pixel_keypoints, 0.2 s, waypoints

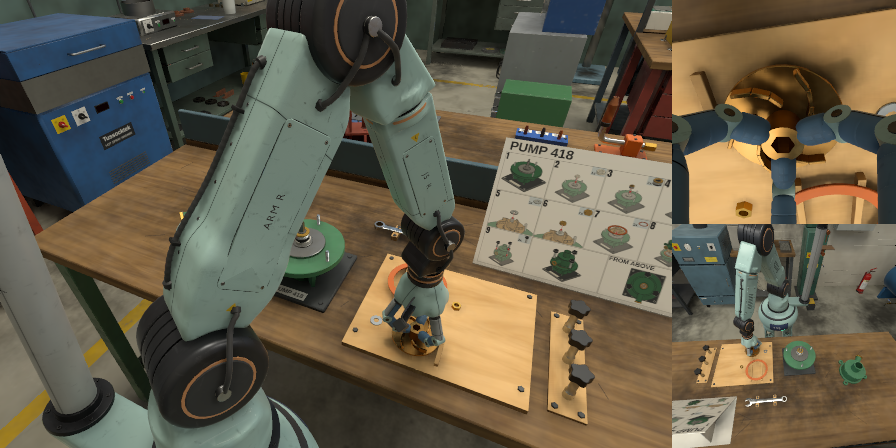R 155 207 764, 3 79 61, -46 -53 71, 20, tips 0 -19 132, 15 9 132, -15 8 132. Base. Camera 653, -2 -79 -61

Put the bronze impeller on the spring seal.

R586583483583656491575642478t500507496i489494493m511494492
